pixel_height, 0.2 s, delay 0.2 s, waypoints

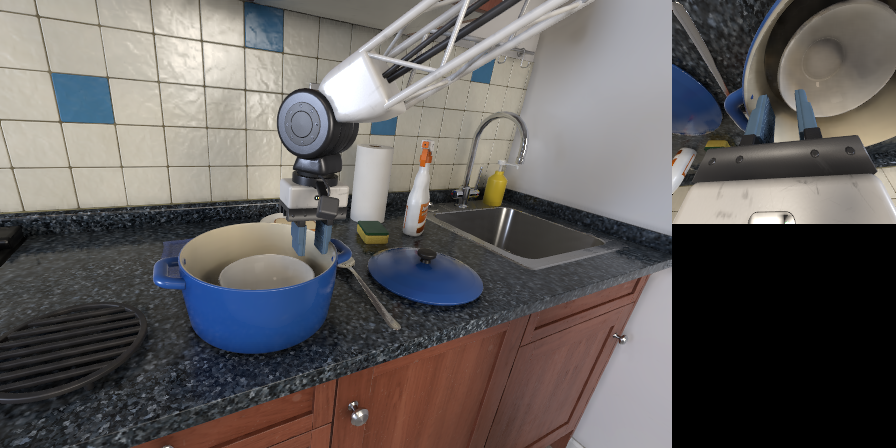R -26 217 478, -2 100 -1, -91 -3 -41, 28. Camera 338, 3 35 94, 100 -8 0

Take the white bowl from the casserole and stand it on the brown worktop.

R308268075500500500500
